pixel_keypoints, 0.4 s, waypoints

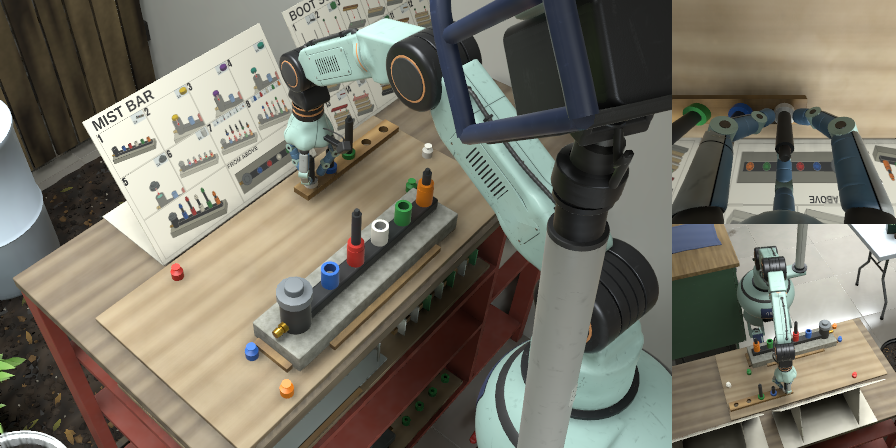R -51 -105 1503, 0 69 73, -95 23 -21, 24, tips 0 -20 147, 17 10 147, -17 10 147. Base. Camera 1082, 0 -68 -73

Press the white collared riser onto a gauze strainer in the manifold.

R472351500478419498469422502t500508498i493496498m507496498 B500500500
